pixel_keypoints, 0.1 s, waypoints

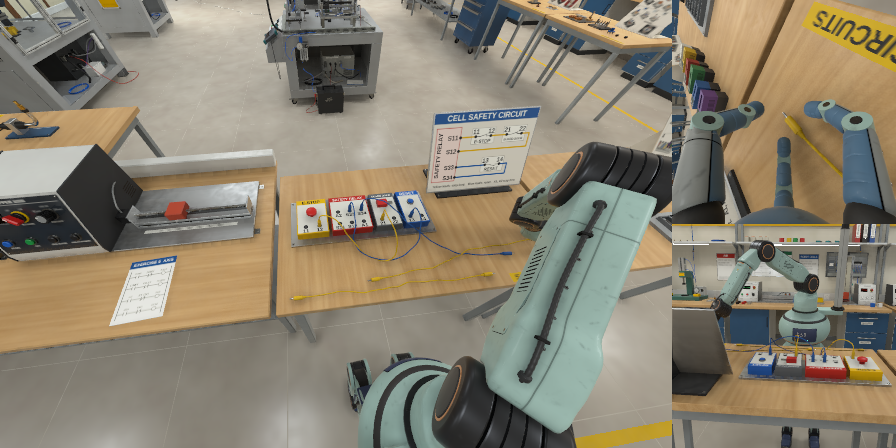R 735 43 793, 74 31 60, -66 51 55, 52, tips 0 -34 147, 30 17 146, -29 17 146. Base. Camera 715, 0 -58 -81

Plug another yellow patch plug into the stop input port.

R697502508712511514695521499t500511500i491494500m509494500 B500500500
